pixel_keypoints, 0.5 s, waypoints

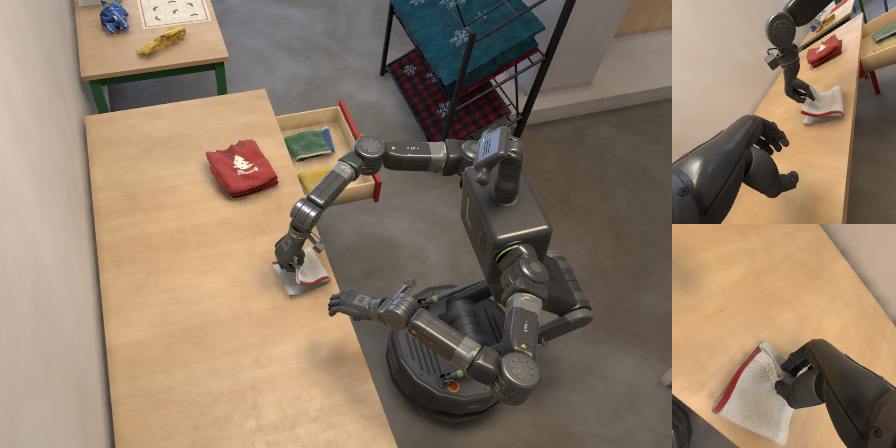R -117 127 1850, 25 47 85, -85 53 -4, 0, tips 16 42 123, 21 57 125, 4 56 125, -13 52 121, -28 53 109. L 32 239 1664, -26 49 83, 81 59 -9, 40, tips 15 -20 124, 21 -74 125, 4 -74 125, -13 -75 122, -28 -77 109. Base. Camera 2383, 6 -62 -78

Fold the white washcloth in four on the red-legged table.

R444540503460562502454567503t502515494i499489496m500496498r500500500l500500500 L524603500520639500501617500t500500500i500500500m500500500r500500500l500500500
